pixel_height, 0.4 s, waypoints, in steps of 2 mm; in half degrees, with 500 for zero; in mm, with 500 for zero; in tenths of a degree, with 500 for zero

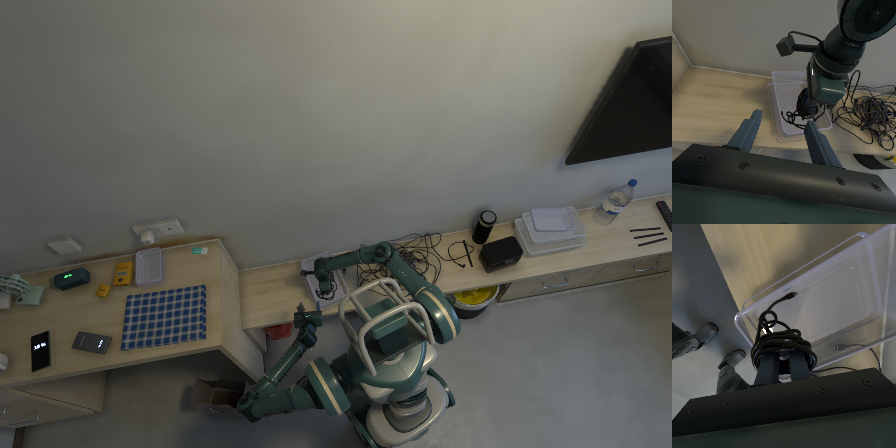R -174 1879 769, 0 100 0, -12 0 99, 14. L -232 1771 643, -5 56 83, 100 1 5, 60. Base. Camera 1998, -6 86 50, 100 7 0

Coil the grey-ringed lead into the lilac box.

R327286047500440500486 L315302098515497501500
